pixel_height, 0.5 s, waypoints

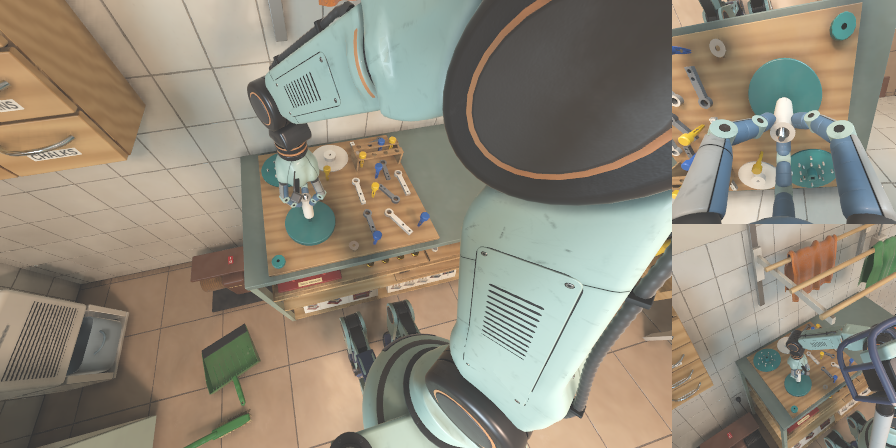R -78 459 338, 4 100 -3, -91 5 41, 21, tips 0 -19 146, 16 9 146, -16 9 146. Base. Camera 596, 0 87 50, 100 0 0

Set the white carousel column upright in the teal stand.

R305199130500500501485t500513494i486491492m513490493 B500500500
